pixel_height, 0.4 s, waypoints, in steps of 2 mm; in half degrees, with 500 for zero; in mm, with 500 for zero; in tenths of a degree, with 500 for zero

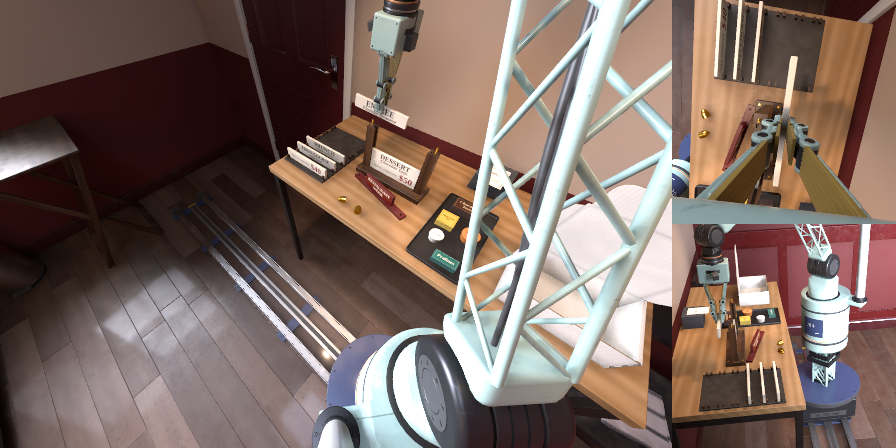R 157 380 789, -3 100 4, 66 -1 75, 9. Base. Camera 1475, 0 81 59, 100 0 0

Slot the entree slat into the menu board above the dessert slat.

R406108566498500501491 B500500500
